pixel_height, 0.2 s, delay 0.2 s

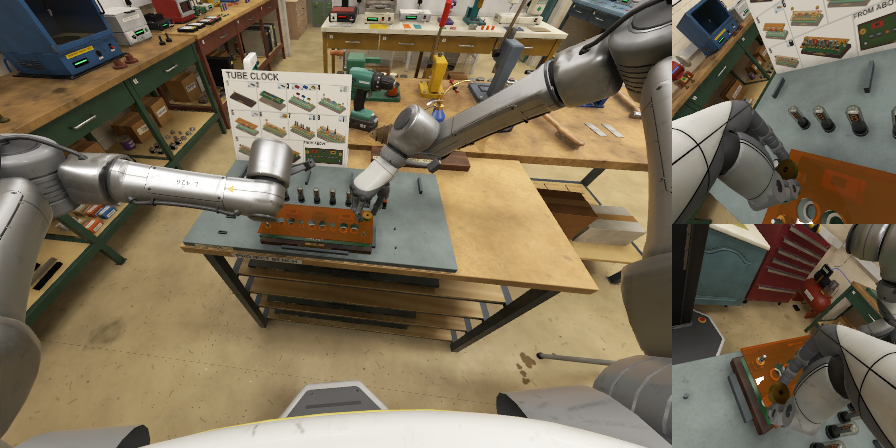R 84 468 425, 0 100 0, -87 0 -49, 14, tips 15 29 134, 16 72 136, 7 47 80, -11 43 71. L -177 468 456, 0 100 0, 64 0 -77, 14, tips 15 -30 134, 16 -72 136, 7 -48 80, -11 -43 71. Base. Head -4 50. Camera 554, 0 77 64, 100 0 0

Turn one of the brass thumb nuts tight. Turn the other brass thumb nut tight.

R367213087501592500486t501517496i502483495m500500498r500500498 L270205087500593500486t501482495i502519495m500501497r500499498 B500500500
